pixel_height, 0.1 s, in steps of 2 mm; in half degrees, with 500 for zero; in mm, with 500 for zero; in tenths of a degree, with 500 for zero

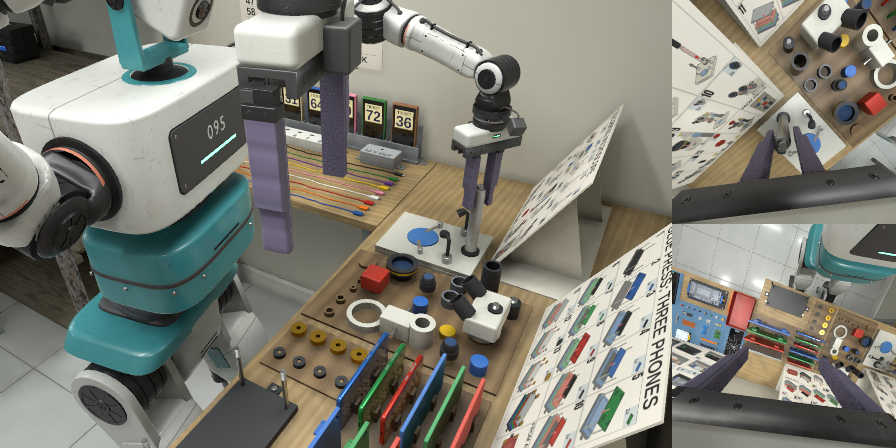R -29 247 420, 0 100 0, 33 0 94, 128. L 280 554 916, 0 100 0, -91 0 -41, 33. Base. Camera 1503, -1 55 83, 100 2 0

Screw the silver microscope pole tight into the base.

L477199474500500500478 B500500500
